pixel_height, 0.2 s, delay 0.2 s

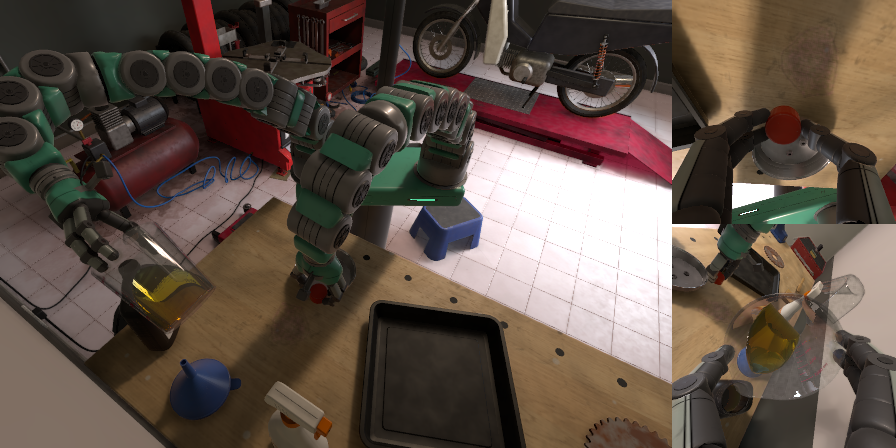R -319 450 364, 75 46 -48, -5 -68 -73, 110, tips 0 -64 146, 12 63 147, -12 63 146. L -22 651 425, -2 99 11, -91 -7 40, 30, tips 0 24 145, 12 -22 146, -12 -22 146. Camera 740, 2 72 69, 100 -2 0

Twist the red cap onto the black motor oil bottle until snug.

R129250291497500497485t500536501i500470501m500471501 L317290089500500500485t500471488i500525490m500526489
